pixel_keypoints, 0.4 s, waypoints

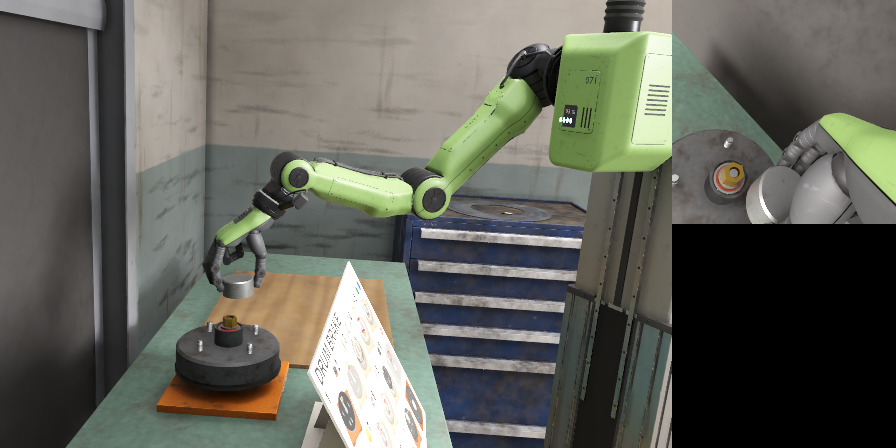R -177 105 1159, 0 97 23, -96 6 -26, 50, tips 16 16 124, 24 80 126, 7 81 125, -10 43 56. Base. Camera 1380, 6 -97 -22

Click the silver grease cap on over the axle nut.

R395514459409611461379615457t501514498i499494500m500492499r500500500 B500500500
